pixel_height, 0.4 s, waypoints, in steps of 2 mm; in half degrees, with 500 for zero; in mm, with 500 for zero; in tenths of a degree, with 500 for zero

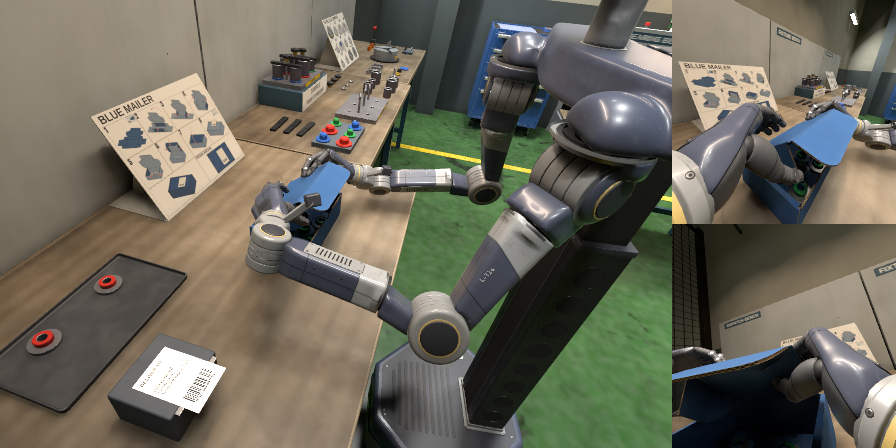R -35 489 854, -75 15 -64, -51 -75 42, 4, tips 14 28 124, 20 46 124, 2 48 124, -12 50 121, -29 54 110. L -60 480 688, 38 61 70, 60 41 -69, 75, tips 15 0 125, 21 -90 125, 4 -91 125, -12 -91 122, -28 -97 106. Base. Camera 1481, 5 61 79, 100 -8 0

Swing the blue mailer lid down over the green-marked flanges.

R307174494499501499496t504526491i498484492m502492496r500496499l503495498 L292205504486516494498t500498500i500501500m500500500r500500500l500505502 B500500500
